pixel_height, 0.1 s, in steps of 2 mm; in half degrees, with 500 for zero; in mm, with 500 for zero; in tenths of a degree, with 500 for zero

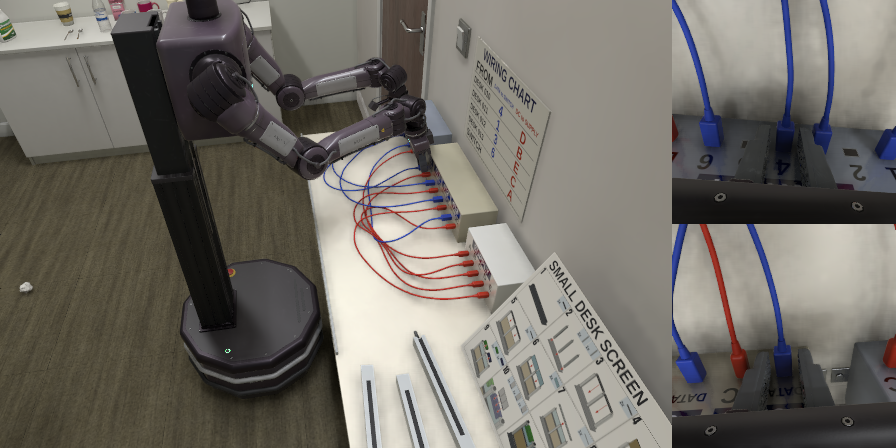R 231 900 1309, 22 97 3, -14 0 99, 25. L 203 899 1508, 25 97 3, -13 0 99, 25. Base. Camera 1699, -3 65 76, 100 4 0

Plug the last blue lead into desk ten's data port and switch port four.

R421164399500500500502 L406132400 B500500500
